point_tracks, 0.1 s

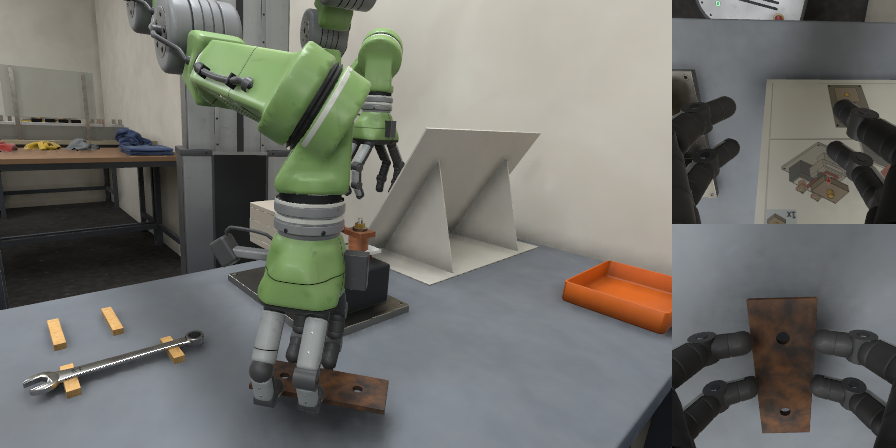R -31 150 387, -5 97 25, 20 -23 95, 37, tips 19 -27 130, 18 26 130, -18 26 131, -18 -27 130. L 69 -71 823, -6 97 25, 78 -11 62, 71, tips 18 44 147, 18 -43 146, -18 -44 147, -18 44 146. Base. Camera 271, 5 -97 -25
0: (306.9, 261.7, 0.358)
1: (293.2, 401.3, 0.360)
2: (310.4, 364.7, 0.414)
3: (0.019, -0.027, 0.130)
4: (0.018, 0.026, 0.130)
5: (-0.018, 0.026, 0.131)
6: (-0.018, -0.027, 0.130)
10: (374.2, 126.4, 0.793)
11: (385.4, 186.3, 0.851)
12: (352.4, 189.0, 0.795)
13: (0.018, 0.044, 0.147)
14: (0.018, -0.043, 0.146)
15: (-0.018, -0.044, 0.147)
16: (-0.018, 0.044, 0.146)
base: (0.000, 0.000, 0.000)

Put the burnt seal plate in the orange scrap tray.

0: (303.3, 238.3, 0.349)
1: (292.2, 376.5, 0.358)
2: (304.9, 350.5, 0.399)
3: (0.019, -0.024, 0.129)
4: (0.018, 0.020, 0.128)
5: (-0.018, 0.021, 0.128)
6: (-0.018, -0.021, 0.128)
10: (374.2, 126.5, 0.793)
11: (385.6, 186.4, 0.852)
12: (352.3, 189.2, 0.795)
14: (0.018, -0.044, 0.146)
15: (-0.018, -0.044, 0.146)
